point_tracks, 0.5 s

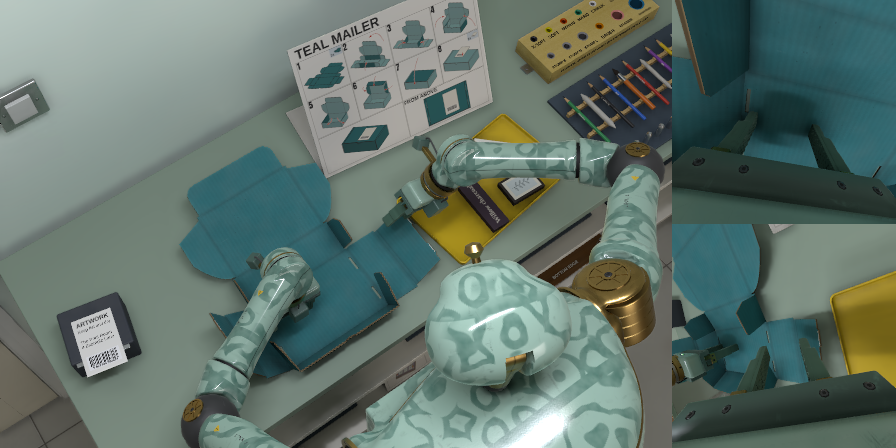R 121 -16 1659, -50 46 73, 70 -28 65, 42. L -89 176 1659, -2 43 90, 83 -50 25, 72. Base. Camera 1570, -1 -46 -89
0: (432.9, 184.1, 1.571)
1: (386.6, 219.2, 1.639)
2: (407.4, 210.5, 1.680)
10: (287.3, 291.3, 1.550)
11: (309.2, 300.8, 1.670)
12: (269.6, 325.7, 1.647)
base: (0.000, 0.000, 0.000)

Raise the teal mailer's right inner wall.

0: (450.2, 202.8, 1.598)
1: (407.1, 237.1, 1.672)
2: (429.2, 228.5, 1.708)
10: (287.9, 294.5, 1.560)
11: (309.7, 303.9, 1.680)
12: (270.1, 328.5, 1.657)
